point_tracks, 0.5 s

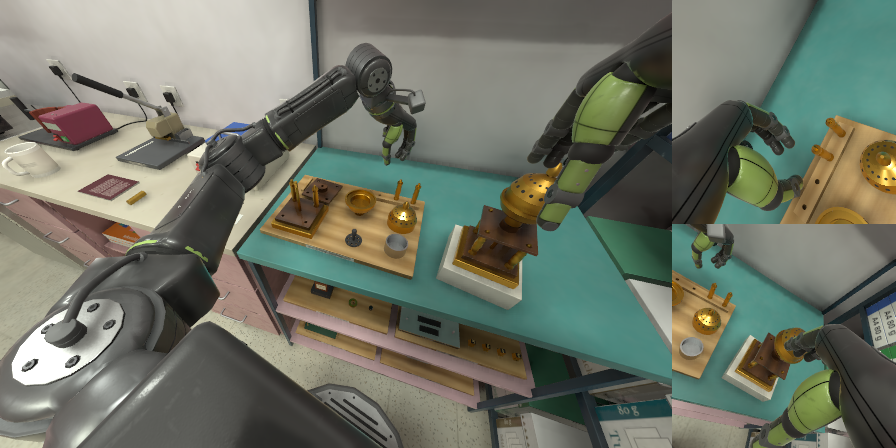R 210 -43 223, 0 69 72, 50 -62 60, 96, tips 15 -12 123, 21 106 124, 4 106 125, -13 107 122, -28 104 102. L 148 -169 568, -1 68 73, -81 43 -41, 30, tips 15 -24 124, 24 -69 125, 7 -70 125, -10 -40 66, -21 -39 59. Camera 1327, 0 -69 -72
0: (679.5, 15.4, 0.137)
1: (550.7, 214.6, 0.188)
2: (542.9, 154.0, 0.258)
3: (0.015, -0.012, 0.123)
4: (0.021, 0.106, 0.124)
5: (0.004, 0.106, 0.125)
6: (-0.013, 0.107, 0.122)
7: (-0.028, 0.104, 0.102)
10: (404.4, 105.7, 0.480)
11: (386.3, 159.3, 0.557)
12: (400.2, 153.1, 0.578)
13: (0.015, -0.024, 0.124)
14: (0.024, -0.069, 0.125)
15: (0.007, -0.070, 0.125)
16: (-0.010, -0.040, 0.066)
17: (-0.021, -0.039, 0.059)

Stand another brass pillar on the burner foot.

0: (680.4, 15.4, 0.136)
1: (550.8, 214.8, 0.188)
2: (543.1, 154.0, 0.258)
10: (412.9, 128.3, 0.524)
11: (394.3, 174.6, 0.602)
12: (408.5, 169.4, 0.620)
15: (0.007, -0.069, 0.125)
